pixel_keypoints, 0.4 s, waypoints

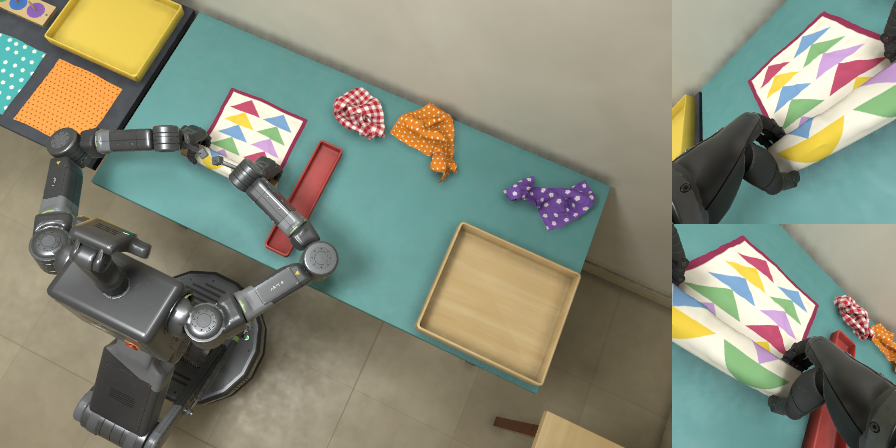R -232 -134 1690, -10 45 89, 41 -80 44, 49, tips 15 15 124, 21 78 125, 4 78 125, -12 78 122, -28 75 109. L -428 -222 1714, -10 45 89, -41 79 -45, 49, tips 15 -16 124, 21 -79 125, 4 -80 125, -13 -80 121, -27 -77 109. Base. Camera 1626, 1 -28 -96

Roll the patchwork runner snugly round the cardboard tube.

R429394509422441502430424503t501512498i500494499m500497500r500499500l500499500 L364350509360399502370384502t501487498i500506499m500503499r500502500l500500500 B500500500
